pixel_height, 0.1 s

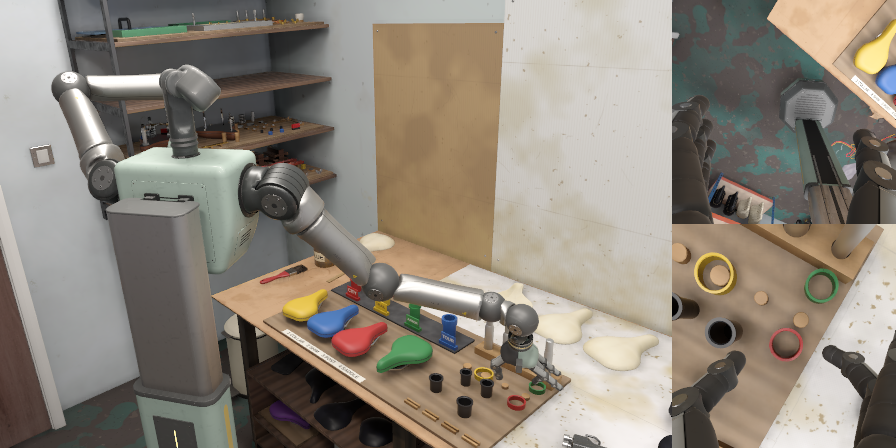R 432 957 1274, 11 94 32, 96 -1 -29, 71, tips 0 -45 145, 23 99 132, 0 44 146, -23 103 129. L -515 521 1823, 0 100 0, 96 0 -29, 126, tips 0 76 145, 23 -74 147, 0 -74 147, -23 -74 147. Base. Camera 1059, -2 36 93, 100 5 0

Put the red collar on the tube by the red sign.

R516385076502506499501t500500500i500504496m500500500r500499500 L186176537 B500500500
